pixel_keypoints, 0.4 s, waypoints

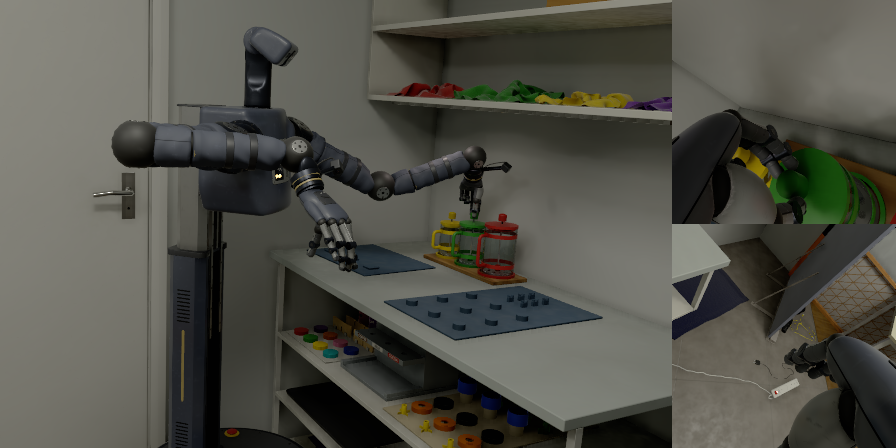R -10 67 1398, -6 98 19, 69 17 -70, 96, tips 15 -12 123, 21 106 124, 4 106 125, -13 107 122, -28 104 102. L 462 -36 2344, -5 98 19, -20 18 -96, 24, tips 15 -27 124, 24 -66 125, 6 -66 125, -10 -40 66, -21 -39 59. Base. Camera 565, 5 -98 -19

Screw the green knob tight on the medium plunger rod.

R498460500 L640430500636484504636482497t501490497i499505499m500505499r500500497l500500498 B500500500
